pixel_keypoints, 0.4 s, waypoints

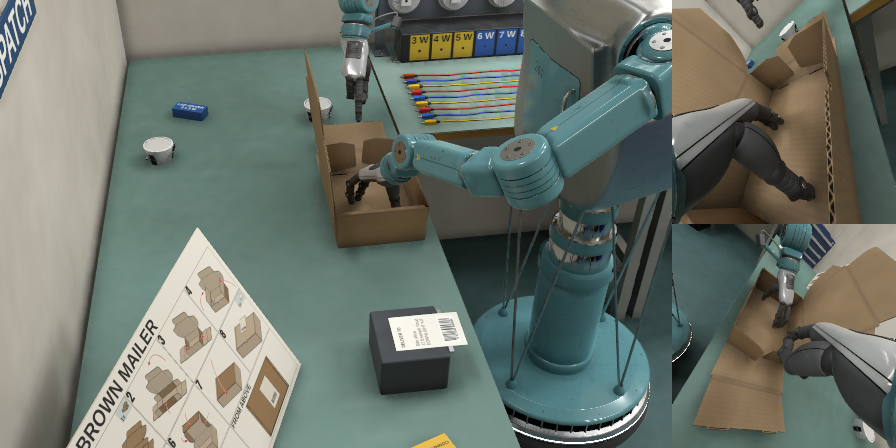R 48 -272 1815, 3 76 65, -20 64 -74, 0, tips 33 78 94, 29 110 121, 6 41 64. L 82 -30 1691, -1 80 60, 69 45 -57, 96, tips 15 12 122, 21 -106 124, 4 -107 125. Base. Camera 1753, -1 -81 -59

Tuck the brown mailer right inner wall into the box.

R532247513533315512532322512t501500501i500500500m500500500 L541413504559503504522471502t500495501i500500500m500510502 B500500500
